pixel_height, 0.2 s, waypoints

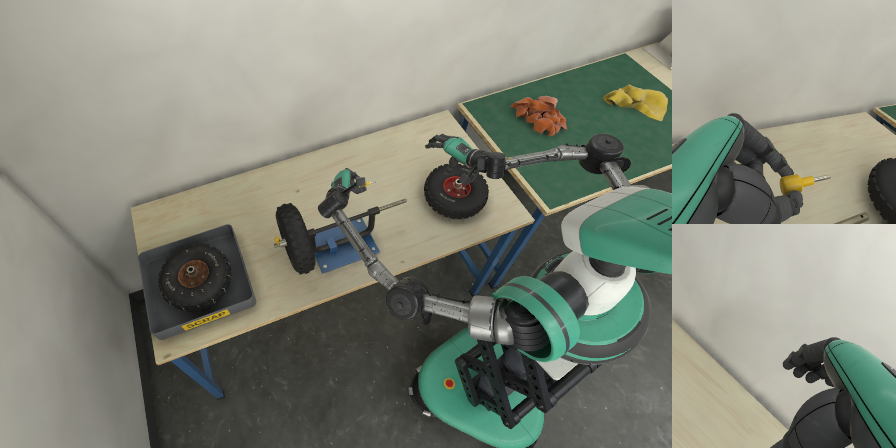R 320 1104 979, -32 86 39, -56 -50 66, 94, tips 15 -8 124, 21 102 125, 4 101 126, -12 102 122, -28 101 104. L 57 1102 870, 60 73 33, 34 14 -93, 5, tips 15 -32 124, 16 -59 126, 6 -45 63, -10 -43 55, -22 -42 50. Base. Camera 1462, -2 84 55, 100 2 0

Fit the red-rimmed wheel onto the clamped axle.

R437158358500500500502t500500500i500501500m500500500r500500500l500500500 L360184360499500501495t501488496i502511496m500500500r500500500l501500500 B494488496
